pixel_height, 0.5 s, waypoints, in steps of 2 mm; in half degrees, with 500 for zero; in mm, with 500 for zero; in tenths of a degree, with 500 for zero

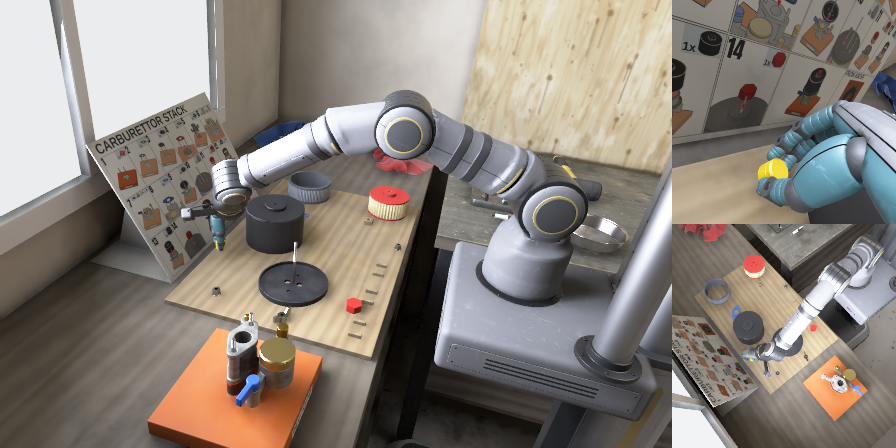R -193 558 867, 0 100 0, -30 0 95, 14, tips 13 28 104, 20 54 105, 6 54 105. Base. Camera 1430, 4 49 87, 100 -9 0

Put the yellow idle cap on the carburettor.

R233268466500431499486t500504499i500498499m500498499 B500500500
